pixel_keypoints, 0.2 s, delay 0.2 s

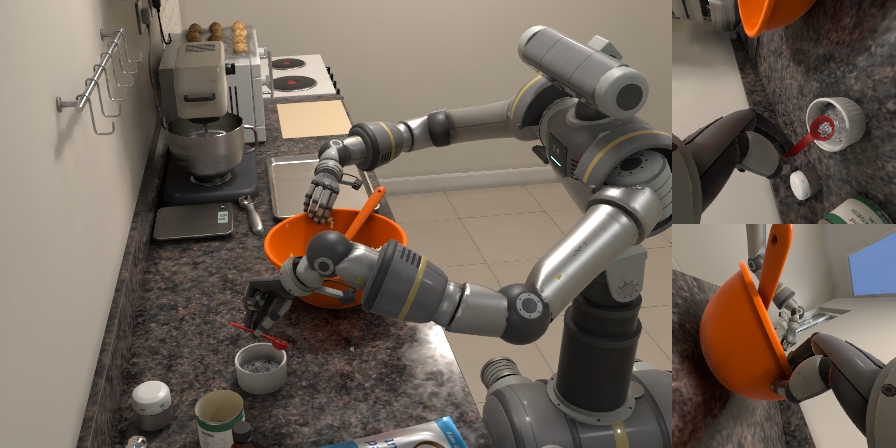R -35 -10 1637, -34 92 -20, 19 -14 -97, 0, tips 13 29 104, 18 41 105, 4 43 105, -11 47 102, -24 41 92. L -135 176 1253, -51 86 1, 46 28 -85, 8, tips 13 -29 104, 20 -49 105, 5 -50 105, -8 -35 47, -18 -35 43. Camera 1769, -3 -89 -46

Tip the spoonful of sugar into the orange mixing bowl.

R502418500482493500484491500t503510497i500496498m500493496r501496499l500500500 L442568516401655505396649499t501487496i499507497m500504498r500501501l500500500
